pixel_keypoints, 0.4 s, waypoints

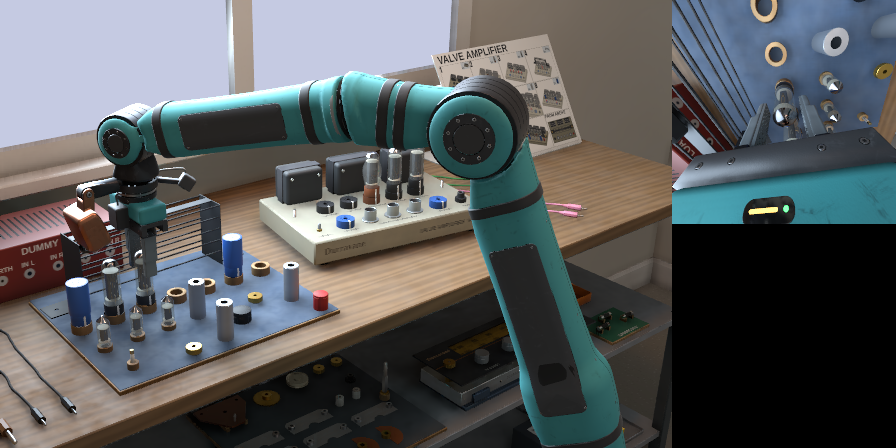R -320 66 1522, -1 92 40, 62 32 -72, 42. Camera 762, 1 -92 -40

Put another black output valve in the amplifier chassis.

R302465502
